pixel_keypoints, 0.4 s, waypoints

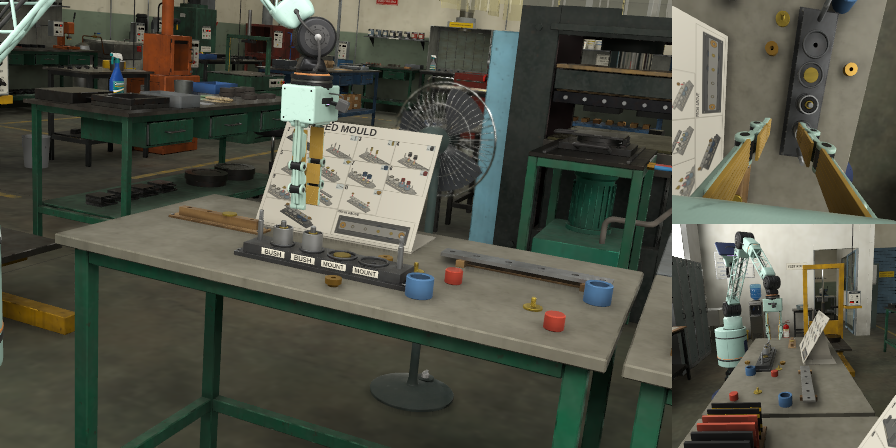R -66 -62 1744, -6 97 22, -44 18 -88, 52. Base. Camera 481, 8 -97 -23

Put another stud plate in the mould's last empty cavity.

R439373550445447550427454549
